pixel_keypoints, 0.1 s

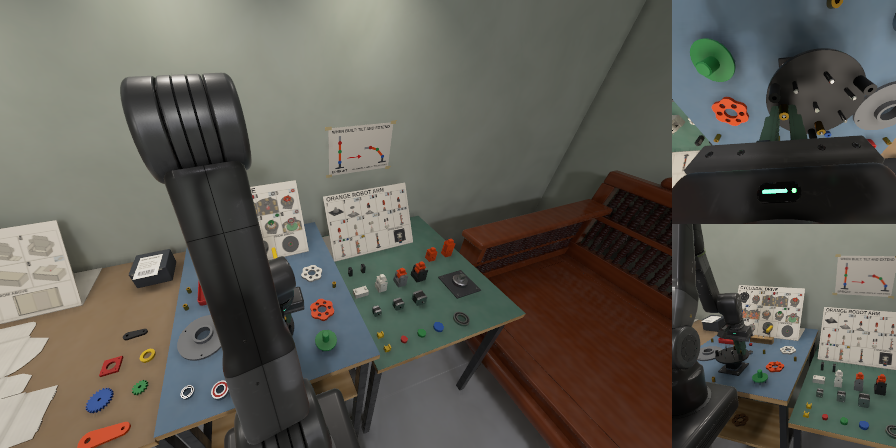R -147 269 733, -7 68 73, -94 19 -27, 13. Base. Camera 740, 0 -81 -58

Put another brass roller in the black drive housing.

R445612504451640502445643506 B500500500
